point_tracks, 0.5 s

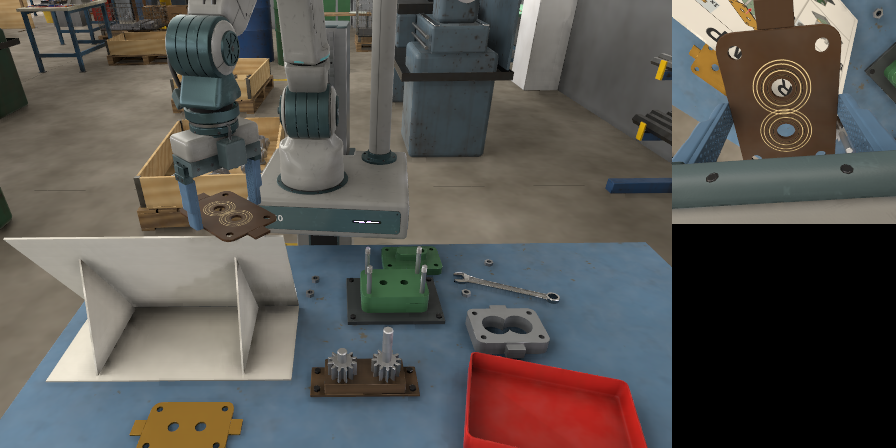R -161 -24 686, 1 86 51, 69 -37 62, 92. Base. Camera 635, -1 -86 -51
0: (213.8, 127.5, 0.624)
1: (191.5, 220.6, 0.651)
2: (255.7, 193.7, 0.720)
base: (0.000, 0.000, 0.000)

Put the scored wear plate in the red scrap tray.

0: (305.4, 146.0, 0.598)
1: (284.6, 242.6, 0.624)
2: (330.8, 212.3, 0.694)
